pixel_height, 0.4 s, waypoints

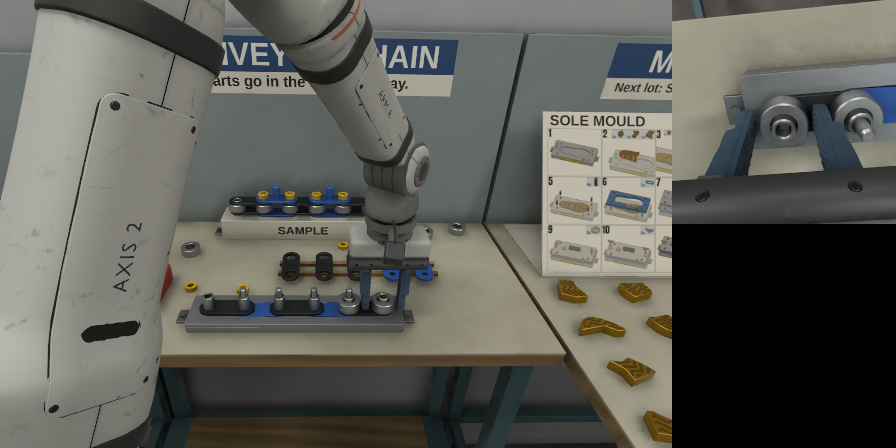R 81 421 499, 0 100 0, -100 0 -2, 44. Camera 457, 1 50 87, 100 -2 0

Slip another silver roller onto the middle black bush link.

R392266072502500500500
